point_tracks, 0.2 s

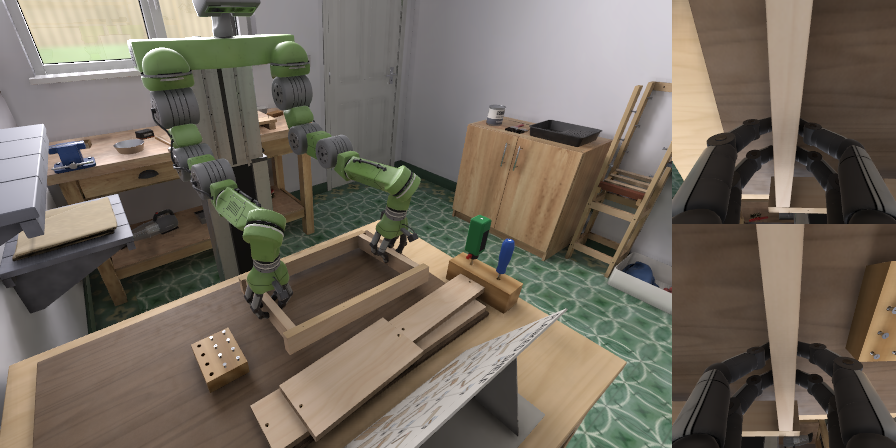R -168 207 869, -8 78 62, -82 30 -49, 14, tips 18 -15 145, 18 16 145, -18 16 146, -18 -15 146. L 155 92 1063, -8 79 61, -83 29 -48, 14, tips 18 15 146, 18 -15 146, -18 -15 146, -18 16 146. Base. Camera 700, -1 -86 -52
0: (266.6, 272.1, 0.795)
1: (274.7, 302.4, 0.877)
2: (262.2, 308.1, 0.861)
3: (0.018, -0.015, 0.145)
4: (0.018, 0.016, 0.145)
5: (-0.018, 0.016, 0.146)
6: (-0.018, -0.015, 0.146)
10: (392.4, 222.1, 0.989)
11: (381.1, 254.7, 1.054)
12: (389.6, 250.9, 1.071)
13: (0.018, 0.015, 0.146)
14: (0.018, -0.015, 0.146)
15: (-0.018, -0.015, 0.146)
16: (-0.018, 0.016, 0.146)
base: (0.000, 0.000, 0.000)

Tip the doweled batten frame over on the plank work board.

0: (269.0, 282.3, 0.800)
1: (272.3, 309.1, 0.886)
2: (265.2, 312.4, 0.877)
3: (0.018, 0.024, 0.117)
4: (0.018, -0.036, 0.102)
5: (-0.018, -0.036, 0.101)
6: (-0.018, 0.036, 0.101)
10: (393.5, 229.7, 0.995)
11: (381.4, 258.1, 1.072)
12: (386.3, 255.8, 1.082)
13: (0.018, -0.026, 0.118)
14: (0.018, 0.037, 0.100)
15: (-0.018, 0.036, 0.101)
16: (-0.018, -0.036, 0.101)
